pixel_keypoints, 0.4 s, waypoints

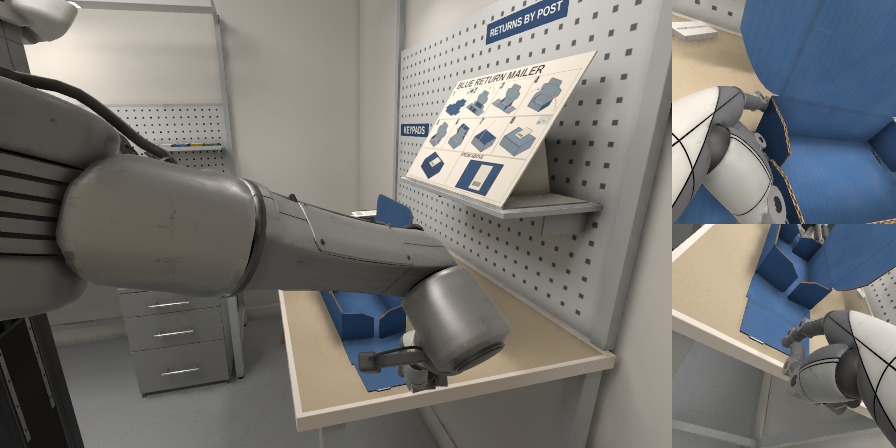R 120 256 488, 11 95 29, 2 -30 96, 0, tips 27 86 101, 31 118 131, 5 43 70, -11 41 64. L 27 151 891, 19 76 -62, -96 1 -29, 104, tips 6 36 119, 27 -138 121, 5 -43 69, -8 -78 129. Base. Camera 425, -2 -96 -28

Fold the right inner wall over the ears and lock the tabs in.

R579694525583805524580789523t500499501i499500500m500500499r500499501 L502539501488596503530595500t500498501i500511507r494485503 B500500500
